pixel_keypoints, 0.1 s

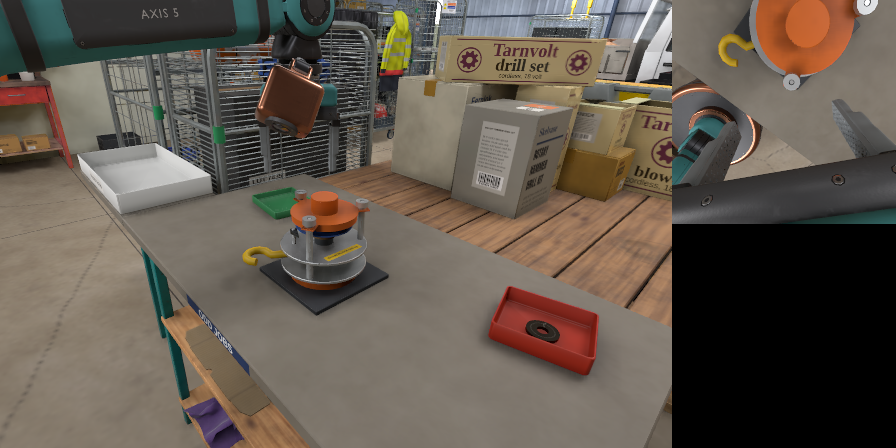R -58 -98 631, -2 90 44, 99 -3 11, 93. Base. Camera 454, 2 -90 -43

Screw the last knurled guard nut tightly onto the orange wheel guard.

R458267473418388474500388477 B500500500
